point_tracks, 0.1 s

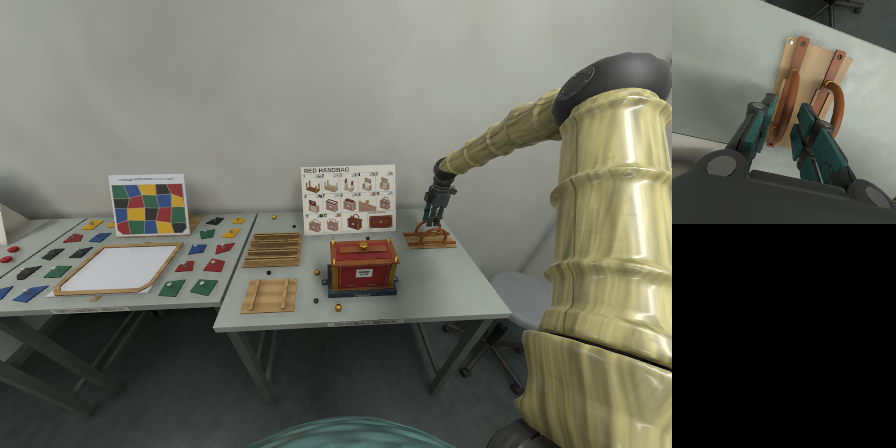R 409 -16 965, 1 80 60, 6 60 -80, 30. Base. Camera 649, 0 -80 -59
0: (437.3, 195.0, 0.893)
1: (427.7, 216.0, 0.985)
2: (432.3, 222.9, 0.945)
base: (0.000, 0.000, 0.000)

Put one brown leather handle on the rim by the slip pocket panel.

0: (437.4, 195.1, 0.894)
1: (429.0, 218.1, 0.974)
2: (430.9, 220.9, 0.958)
